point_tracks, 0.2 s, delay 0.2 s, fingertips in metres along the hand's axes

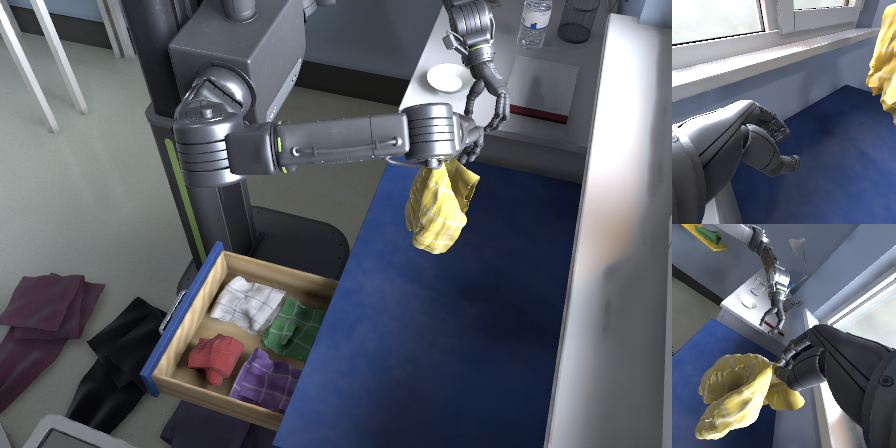R 178 -107 1046, 12 51 85, 50 -77 40, 0, tips 13 38 102, 18 48 105, 3 47 104, -10 43 102, -23 45 92. L 283 -200 1304, -28 90 33, -80 -41 44, 29, tips 13 -19 104, 18 -60 105, 3 -60 105, -10 -61 102, -23 -62 91. Base. Camera 1217, -3 -64 -77
0: (449.3, 104.8, 0.944)
1: (444.3, 159.8, 1.042)
2: (449.7, 150.6, 1.050)
3 thumb: (0.013, 0.038, 0.102)
4 index: (0.018, 0.048, 0.105)
5 middle: (0.003, 0.047, 0.104)
6 ring: (-0.010, 0.043, 0.102)
7 little: (-0.023, 0.045, 0.092)
10: (500.4, 62.4, 1.265)
11: (467.2, 117.8, 1.315)
12: (489.3, 126.3, 1.294)
13 thumb: (0.013, -0.019, 0.104)
14 index: (0.018, -0.060, 0.105)
15 middle: (0.003, -0.060, 0.105)
16 ring: (-0.010, -0.061, 0.102)
17 little: (-0.023, -0.062, 0.091)
base: (0.000, 0.000, 0.000)

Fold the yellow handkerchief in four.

0: (449.2, 104.7, 0.944)
1: (444.2, 159.8, 1.042)
2: (449.7, 150.6, 1.050)
3 thumb: (0.014, 0.050, 0.096)
4 index: (0.017, 0.037, 0.101)
5 middle: (0.004, 0.043, 0.103)
6 ring: (-0.010, 0.044, 0.102)
10: (500.3, 62.4, 1.266)
11: (467.2, 117.8, 1.315)
12: (489.3, 126.2, 1.294)
